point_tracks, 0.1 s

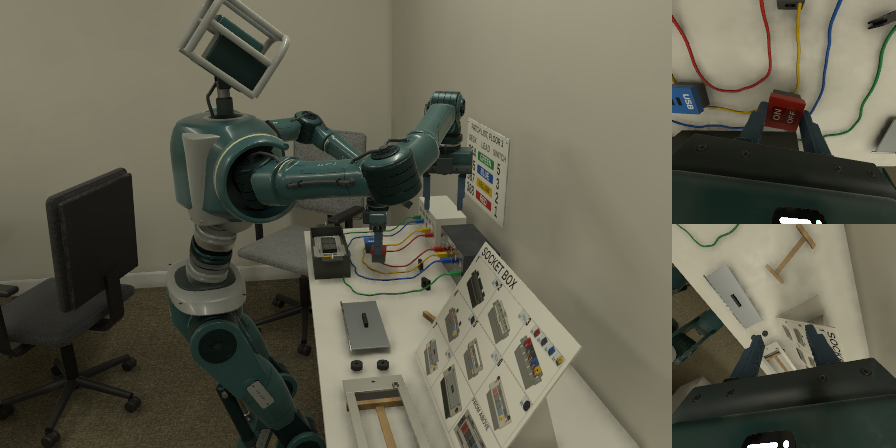R 232 -44 1262, 3 94 34, 99 3 -16, 58. L 126 69 1720, 3 94 33, -12 33 -93, 44. Base. Camera 728, -3 -94 -34
0: (444.2, 148.3, 1.221)
1: (424.1, 202.4, 1.269)
2: (460.8, 203.2, 1.256)
10: (377.5, 207.6, 1.680)
11: (377.0, 250.4, 1.690)
12: (378.2, 242.3, 1.750)
base: (0.000, 0.000, 0.000)

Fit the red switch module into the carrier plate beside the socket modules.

0: (444.2, 148.1, 1.221)
1: (424.2, 202.3, 1.269)
2: (460.9, 203.0, 1.256)
10: (372.7, 192.9, 1.682)
11: (371.6, 235.1, 1.697)
12: (374.0, 228.8, 1.747)
